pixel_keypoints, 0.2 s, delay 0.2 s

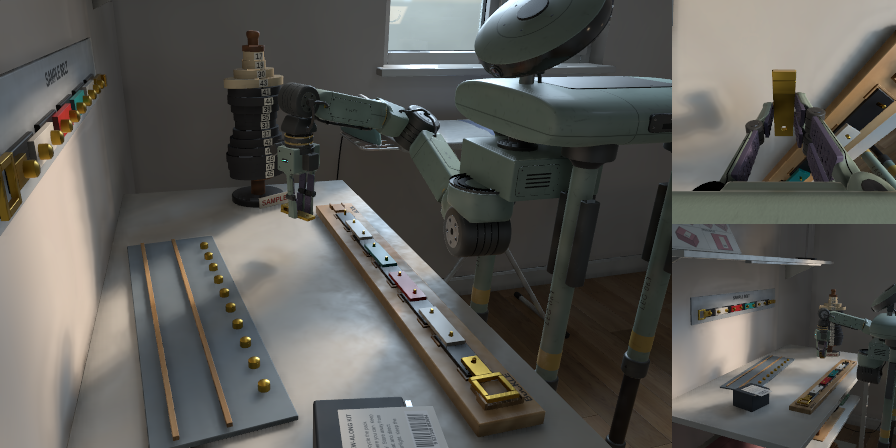R -85 -36 1261, -2 93 37, 67 -26 70, 25. Base. Camera 514, 2 -93 -37

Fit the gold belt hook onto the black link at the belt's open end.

R490386562483461566496457554 B500500500
